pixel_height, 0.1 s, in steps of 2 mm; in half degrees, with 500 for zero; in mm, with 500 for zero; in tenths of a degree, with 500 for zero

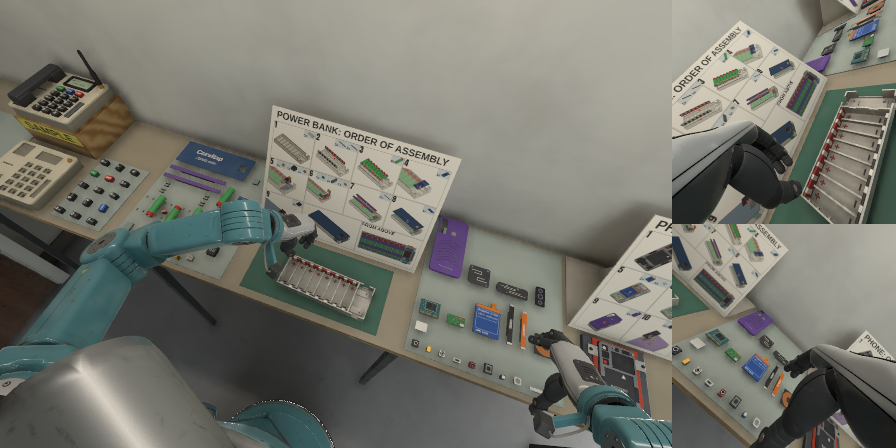R 382 613 76, 0 100 0, 33 0 94, 96, tips 15 -12 123, 21 106 124, 4 106 125. L -52 678 344, -4 100 -1, -74 -3 -67, 22, tips 15 -29 124, 21 -65 125, 4 -65 125. Base. Camera 1620, 4 86 52, 100 -5 0

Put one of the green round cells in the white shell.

R535372503500500500500t500500500 L276235475496539505501t500500500i500500500m500500500 B500500500
